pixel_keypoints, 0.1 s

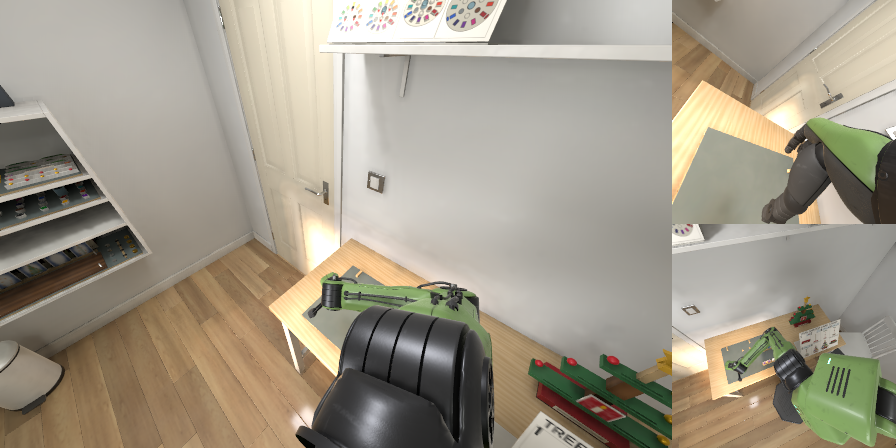R -3 258 814, 28 64 71, -38 -60 70, 53, tips 15 1 125, 15 94 126, 6 43 74, -10 40 66. Base. Head -60 39. Camera 901, 0 -78 -63

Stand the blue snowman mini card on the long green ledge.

R496583527510617521506597510t500512500i500488500m500500500r500500500 E500500
